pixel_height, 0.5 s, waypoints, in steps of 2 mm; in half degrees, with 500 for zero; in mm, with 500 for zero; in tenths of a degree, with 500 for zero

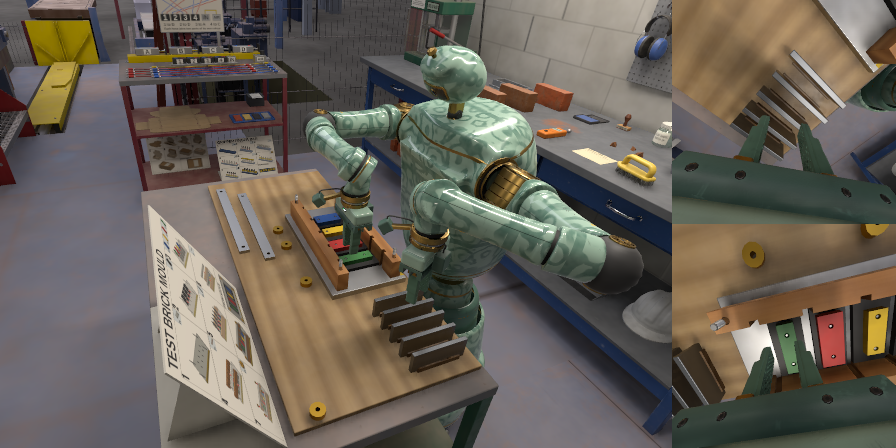R 67 609 851, 0 100 0, -39 0 92, 28. L 194 570 647, 0 100 0, 61 0 79, 38. Base. Camera 1564, 3 54 84, 100 -5 0

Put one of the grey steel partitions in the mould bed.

R350244478500500500500 L417291497 B487554500
